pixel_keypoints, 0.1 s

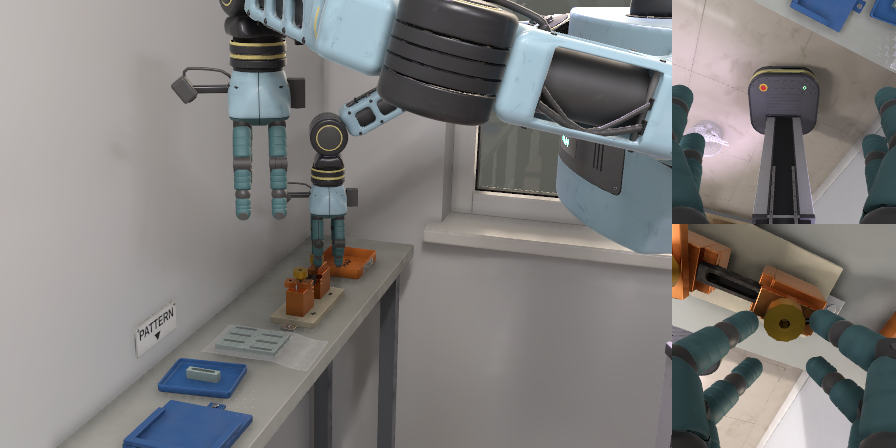R -16 55 1577, -1 95 30, -8 -30 95, 32, tips 18 -24 131, 19 24 131, -19 24 131, -19 -24 131. L -82 -37 967, 0 95 30, -8 -30 95, 112, tips 19 66 131, 19 -66 131, -19 -66 131, -19 66 131. Base. Camera 618, 1 -95 -30

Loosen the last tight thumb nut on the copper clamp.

R489451492480553497496542488t500503500i500498500m500497500r500502500 L422286500 B500500500
